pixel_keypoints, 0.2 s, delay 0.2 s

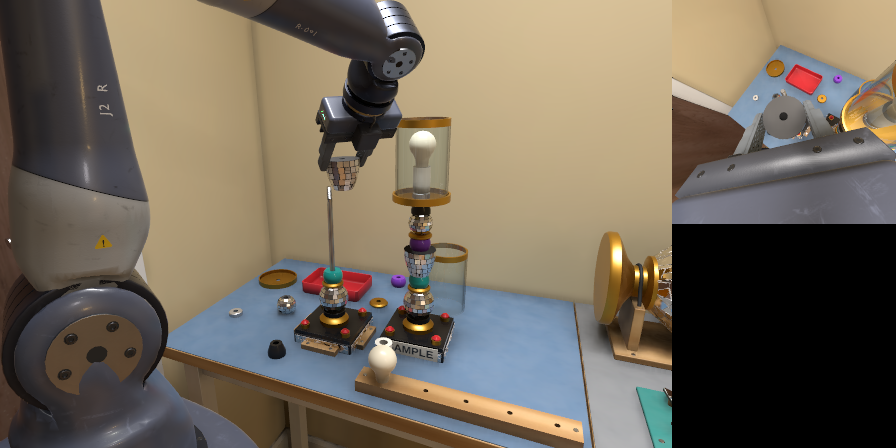R 10 -104 683, -23 50 84, 93 -15 35, 55. Base. Camera 458, -4 -96 -29

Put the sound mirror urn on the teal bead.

R513324563476403557514397552 B500500500
